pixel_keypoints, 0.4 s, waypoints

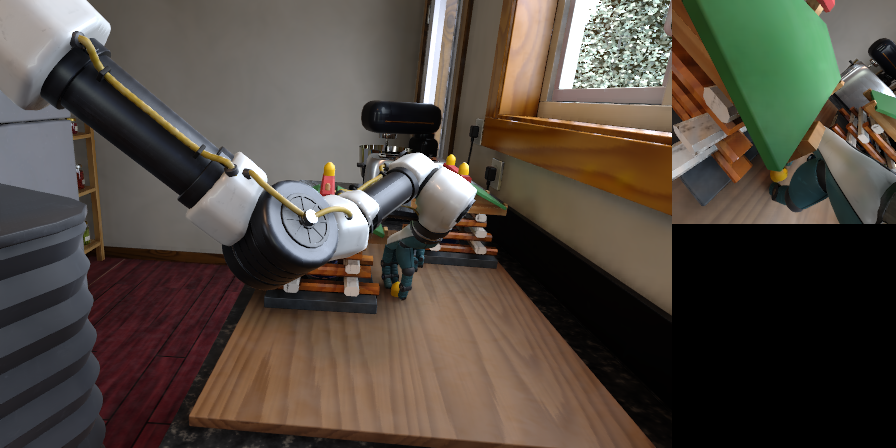R 115 117 826, -7 96 28, -27 -29 92, 31, tips 15 24 125, 24 70 125, 7 70 125, -10 41 66, -21 39 60. Base. Camera 366, 6 -96 -28

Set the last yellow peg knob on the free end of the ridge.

R567500500564599507556585493t500508500i500494500m500493500r500500500l500500500 B500500500
